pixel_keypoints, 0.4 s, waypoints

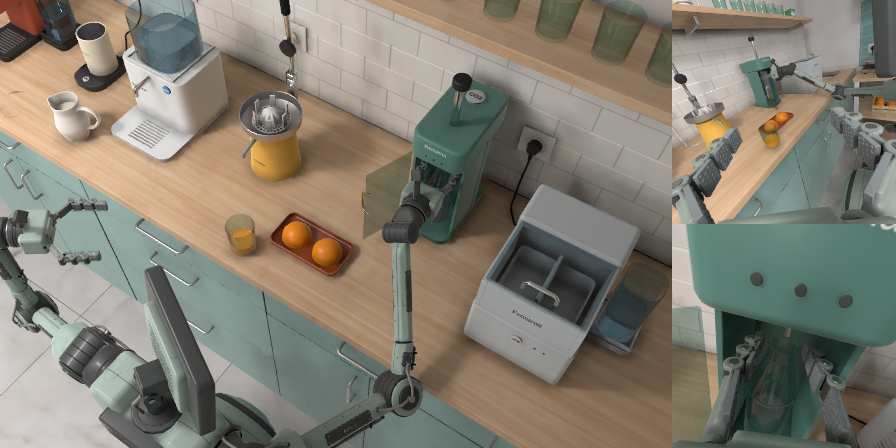R 254 -141 1582, 48 -65 59, 88 39 -28, 54. L -489 13 1434, 99 -3 11, 8 82 -57, 116. Camera 1416, 0 -58 -81

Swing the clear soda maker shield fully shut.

R577477482584418483613436483 L210510500
